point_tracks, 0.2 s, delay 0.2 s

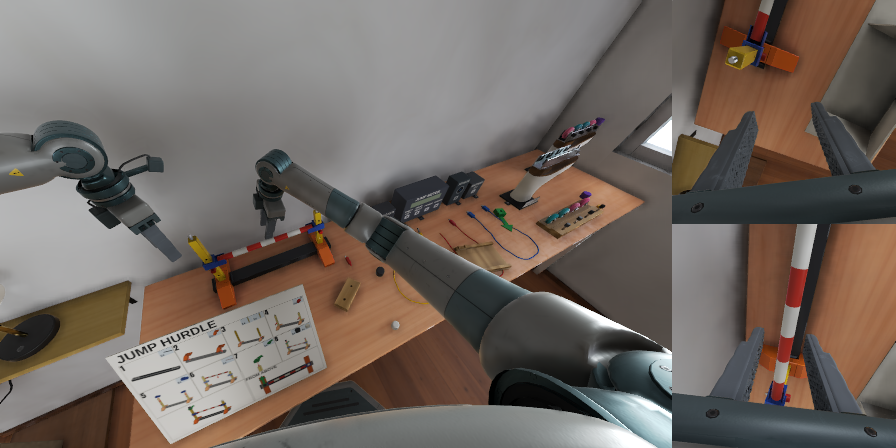R -231 16 745, -31 61 73, 43 78 -46, 44. L -409 58 538, -1 66 75, 83 43 -37, 60. Base. Head -9 48. Camera 789, 0 -66 -75
0: (268.6, 203.7, 0.657)
1: (262.8, 220.4, 0.760)
2: (268.2, 235.6, 0.730)
10: (131.3, 212.3, 0.448)
11: (174.1, 255.4, 0.523)
12: (155.9, 239.7, 0.552)
base: (0.000, 0.000, 0.000)
head: (-0.151, 0.840)

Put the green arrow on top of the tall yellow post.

0: (268.1, 203.8, 0.657)
1: (262.3, 220.5, 0.760)
2: (267.8, 235.7, 0.730)
10: (130.5, 212.5, 0.448)
11: (173.5, 255.6, 0.523)
12: (155.3, 239.9, 0.553)
base: (0.002, -0.030, 0.057)
